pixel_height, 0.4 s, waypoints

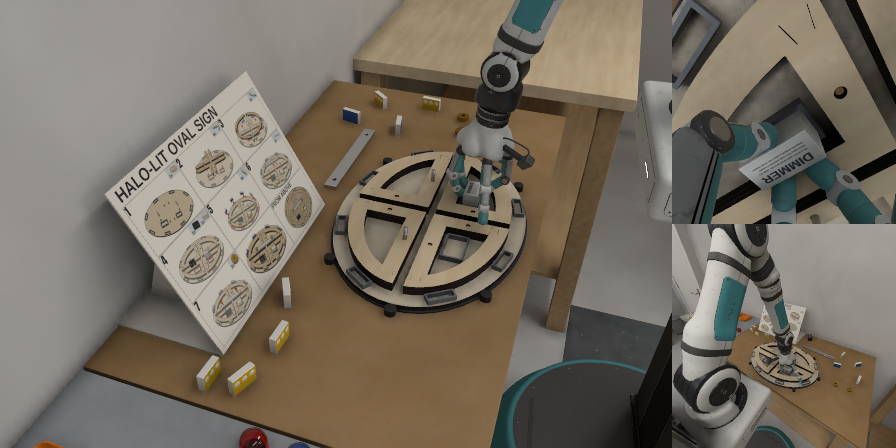R 261 740 1095, -10 99 2, -93 -10 34, 28, tips 0 -20 146, 113 -36 129, 13 19 148, -14 19 148, -113 -36 129. Base. Camera 786, 0 60 80, 100 1 0

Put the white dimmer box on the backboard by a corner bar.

R472188044500500500485t500513493i500500500m496491496r505491496l500500500 B500500500
